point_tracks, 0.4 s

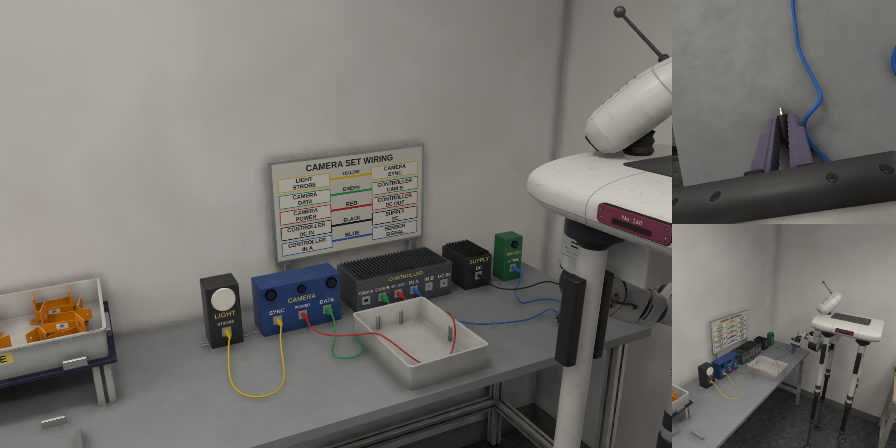R 644 263 1722, -50 85 14, -26 -31 91, 11. Base. Camera 838, -3 -95 -32
0: (585.0, 280.0, 1.705)
1: (564.7, 318.0, 1.708)
2: (558.1, 313.1, 1.736)
base: (0.000, 0.000, 0.000)

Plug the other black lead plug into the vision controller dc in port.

0: (585.8, 277.0, 1.700)
1: (564.0, 314.0, 1.709)
2: (559.8, 310.8, 1.728)
